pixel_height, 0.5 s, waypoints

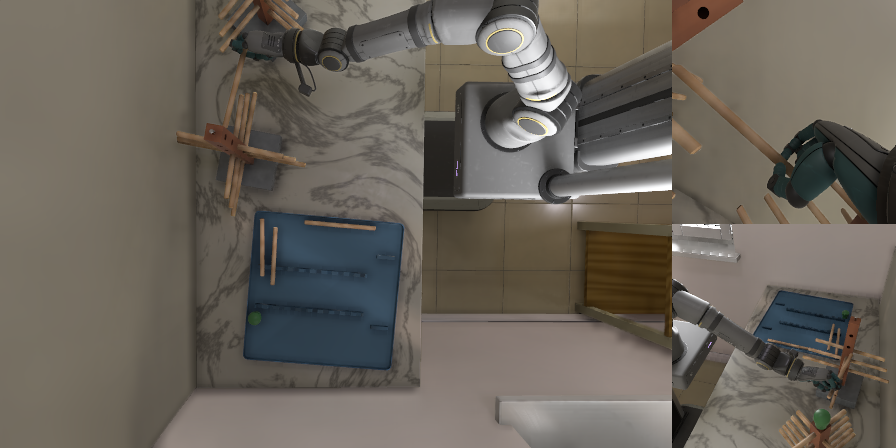R -182 863 342, -64 76 11, -75 -65 15, 1, tips 15 29 89, 16 47 91, 6 38 52. Base. Camera 1106, 3 100 -3, 100 -3 0

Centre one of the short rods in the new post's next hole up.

R240057242491490502499t503516491i503484489m500500500 B500500500
